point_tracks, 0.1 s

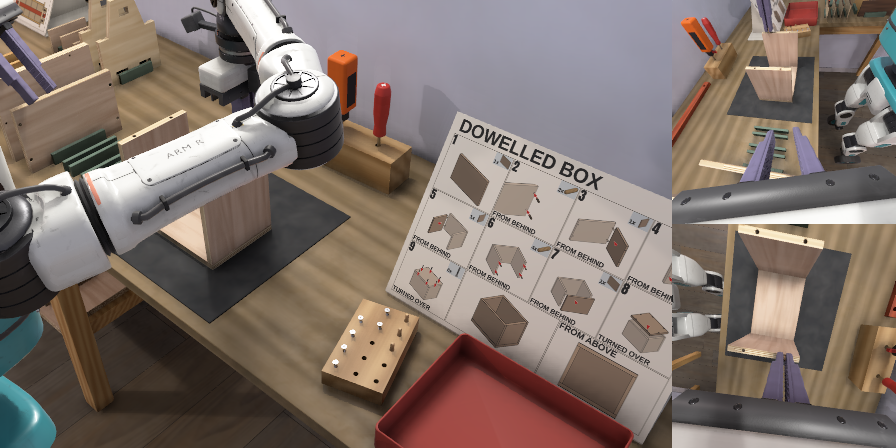R -134 -113 1110, -1 76 65, 63 -50 60, 4. L -514 -231 1228, 57 77 30, -42 58 -69, 34. Base. Camera 812, 1 -76 -65
0: (243.5, 81.9, 1.032)
1: (243.7, 153.8, 1.102)
2: (254.6, 147.0, 1.117)
10: (-11.8, 30.7, 1.193)
11: (26.4, 96.7, 1.210)
12: (48.6, 82.7, 1.247)
base: (0.000, 0.000, 0.000)

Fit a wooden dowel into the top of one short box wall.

0: (244.2, 86.8, 1.038)
1: (245.1, 157.6, 1.109)
2: (254.1, 151.9, 1.121)
10: (-11.1, 30.8, 1.194)
11: (27.0, 96.7, 1.211)
12: (49.2, 82.7, 1.248)
